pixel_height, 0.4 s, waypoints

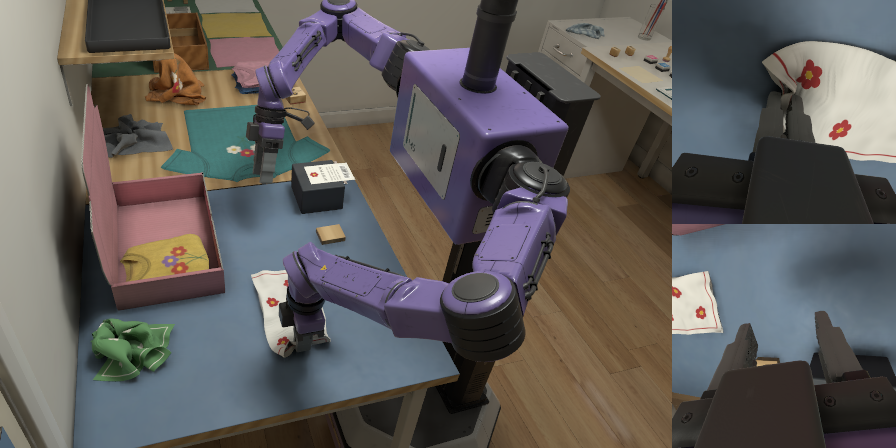R -114 758 1064, -10 94 -34, -33 29 90, 58. L -2 880 685, -2 100 5, -29 -6 96, 8. Base. Camera 896, 5 64 76, 100 -7 0

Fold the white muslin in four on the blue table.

R262173138500500500500 L299327046500500500497 B500500500
